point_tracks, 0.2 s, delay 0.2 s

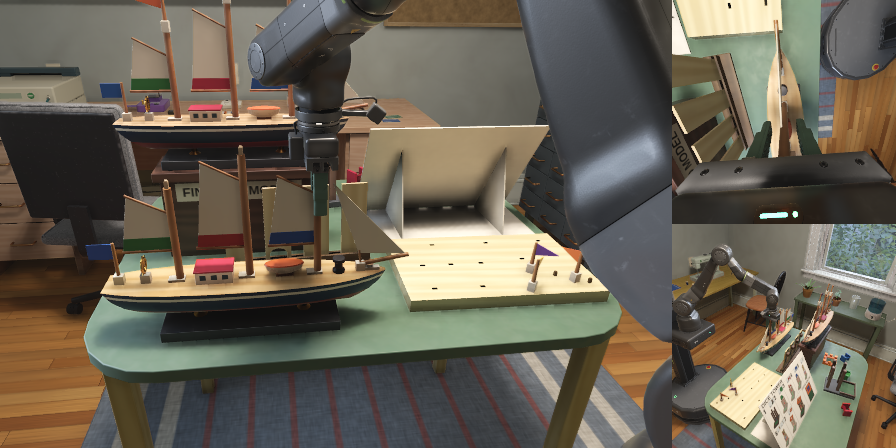R -27 -35 754, -1 90 44, 13 44 -89, 34. Base. Camera 524, 2 -90 -44
0: (317.6, 128.1, 0.701)
1: (316.5, 195.0, 0.778)
2: (319.8, 208.4, 0.729)
base: (0.000, 0.000, 0.000)

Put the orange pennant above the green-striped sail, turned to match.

0: (319.3, 114.7, 0.692)
1: (318.2, 183.6, 0.769)
2: (321.5, 196.4, 0.721)
